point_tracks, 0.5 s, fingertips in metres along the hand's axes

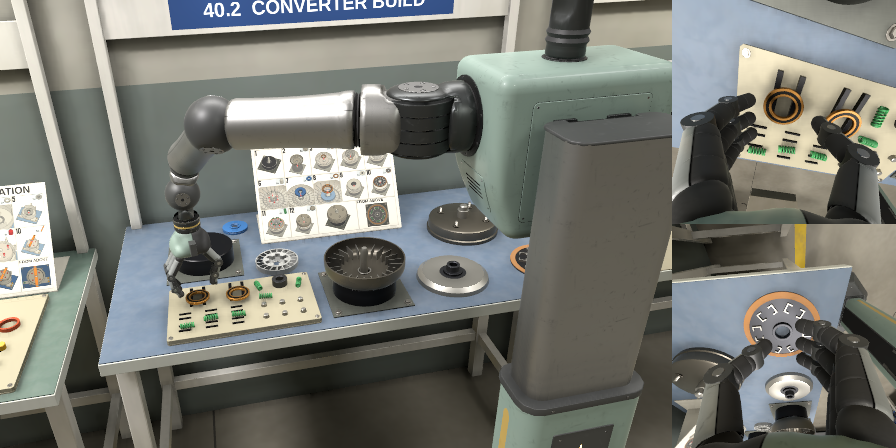R 623 -24 1528, -11 90 41, 22 43 -88, 27, tips 0 -23 145, 23 22 146, 0 21 146, -23 22 146. L -336 140 1413, 2 89 46, 92 -19 33, 65, tips 0 42 145, 23 -40 147, 0 -41 147, -23 -40 147. Base. Camera 827, -2 -88 -47
0: (588.7, 170.0, 1.479)
1: (570.3, 210.0, 1.548)
2: (580.7, 217.4, 1.507)
3 thumb: (0.000, -0.023, 0.145)
4 index: (0.023, 0.022, 0.146)
5 middle: (0.000, 0.021, 0.146)
6 ring: (-0.023, 0.022, 0.146)
10: (188.3, 237.4, 1.359)
11: (212.5, 277.5, 1.428)
12: (176.8, 285.4, 1.399)
13 thumb: (0.000, 0.042, 0.145)
14 index: (0.023, -0.040, 0.147)
15 middle: (0.000, -0.041, 0.147)
16 ring: (-0.023, -0.040, 0.147)
base: (0.000, 0.000, 0.000)

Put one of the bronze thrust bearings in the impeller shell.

0: (588.7, 170.0, 1.479)
1: (570.2, 210.0, 1.549)
2: (580.6, 217.4, 1.508)
10: (189.8, 248.7, 1.373)
11: (213.7, 287.8, 1.442)
12: (178.3, 295.8, 1.414)
